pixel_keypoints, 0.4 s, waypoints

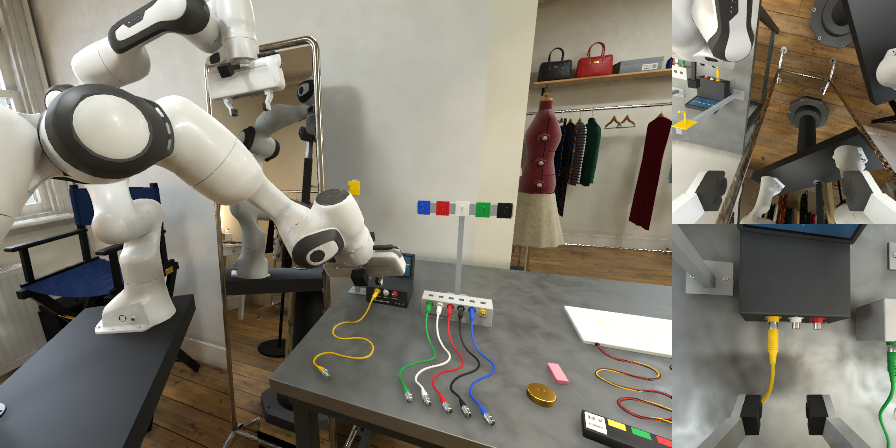R 89 146 794, 35 72 59, 90 -9 -42, 30. L -225 -301 796, 11 99 13, -97 8 23, 80. Camera 1264, -4 -97 -24

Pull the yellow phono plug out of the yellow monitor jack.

R524563569528603563545604564 L407255500
